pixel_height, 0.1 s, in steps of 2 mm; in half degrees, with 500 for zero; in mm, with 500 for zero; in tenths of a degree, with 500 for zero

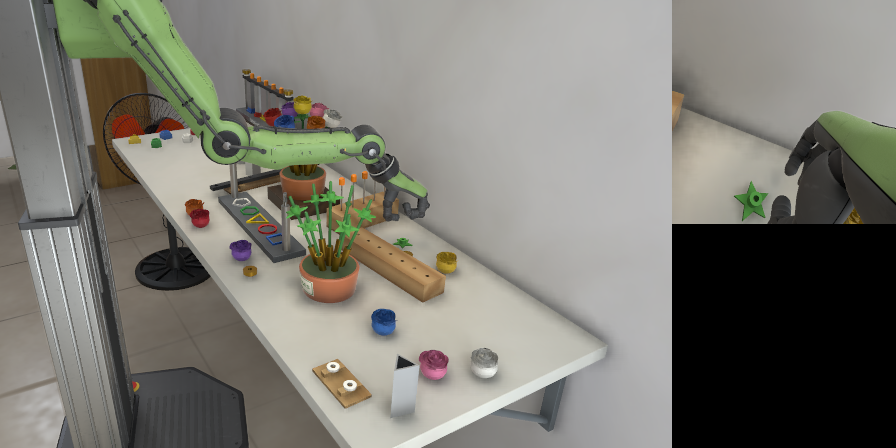R 166 591 1196, 0 100 0, 97 0 25, 13, tips 17 27 106, 18 67 108, 6 43 74, -10 40 66. Base. Camera 1492, 1 45 89, 100 -2 0

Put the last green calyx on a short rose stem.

R404221450500500500499t500500500i500500500m500500501r500500500 B500500500
